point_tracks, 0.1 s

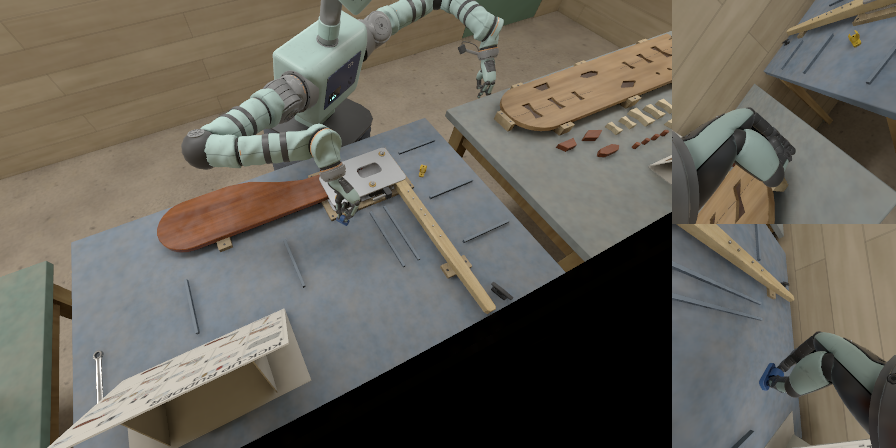R 20 -17 828, -20 78 59, 85 44 -29, 0, tips 13 30 104, 14 46 105, 6 37 54. L 515 -463 1121, 3 52 85, -26 -82 51, 0, tips 17 -37 68, 14 -40 105, 5 -36 62. Base. Camera 845, -3 -52 -85
0: (353.3, 177.3, 0.757)
1: (339.3, 214.8, 0.831)
2: (345.8, 218.1, 0.826)
3: (0.013, 0.030, 0.104)
4: (0.014, 0.046, 0.105)
5: (0.006, 0.037, 0.054)
10: (492.2, 61.8, 1.018)
11: (477.3, 92.3, 1.126)
12: (480.1, 95.7, 1.116)
13: (0.017, -0.037, 0.068)
14: (0.014, -0.040, 0.105)
15: (0.005, -0.036, 0.062)
base: (0.000, 0.000, 0.000)

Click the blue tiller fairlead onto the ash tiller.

0: (356.5, 179.6, 0.762)
1: (341.8, 216.3, 0.837)
2: (348.1, 219.8, 0.830)
3: (0.014, 0.036, 0.103)
4: (0.015, 0.040, 0.103)
10: (492.2, 61.9, 1.018)
11: (477.3, 92.3, 1.126)
12: (480.2, 95.8, 1.116)
15: (0.005, -0.036, 0.063)
